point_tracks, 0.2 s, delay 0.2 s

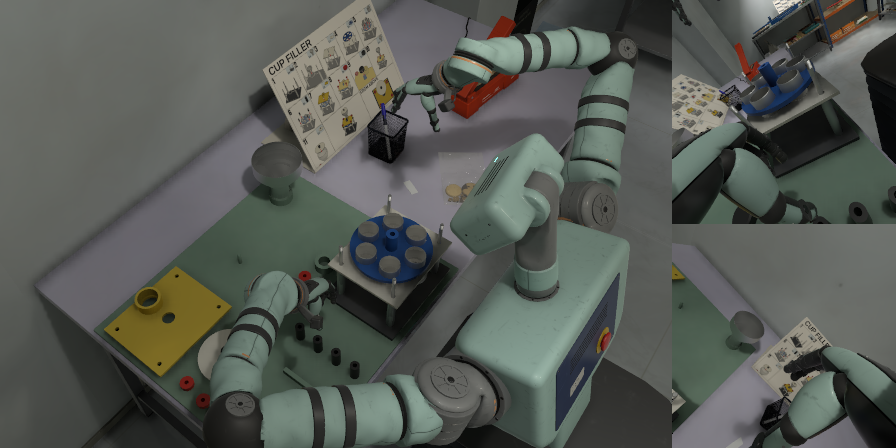R 161 -216 1328, 1 63 78, -78 -47 40, 81, tips 13 -10 103, 18 89 104, 3 90 105. L -20 174 1289, 22 68 70, -42 71 -56, 34, tips 13 -7 105, 13 -71 106, 6 -36 63. Base. Camera 1993, -1 -63 -78
0: (419.8, 68.3, 1.235)
1: (435.6, 126.8, 1.308)
2: (394.2, 106.5, 1.348)
3: (0.013, -0.010, 0.103)
4: (0.018, 0.089, 0.104)
5: (0.003, 0.090, 0.105)
10: (309.7, 272.9, 1.205)
11: (318.9, 322.1, 1.274)
12: (330.7, 300.6, 1.304)
13: (0.013, -0.007, 0.105)
14: (0.013, -0.071, 0.106)
15: (0.006, -0.036, 0.063)
base: (0.000, 0.000, 0.000)

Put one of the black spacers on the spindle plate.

0: (419.9, 68.3, 1.235)
1: (435.7, 126.8, 1.308)
2: (394.3, 106.5, 1.348)
10: (298.0, 295.0, 1.242)
11: (309.9, 342.2, 1.309)
12: (320.8, 320.5, 1.340)
13: (0.013, -0.006, 0.105)
14: (0.013, -0.072, 0.106)
15: (0.006, -0.036, 0.062)
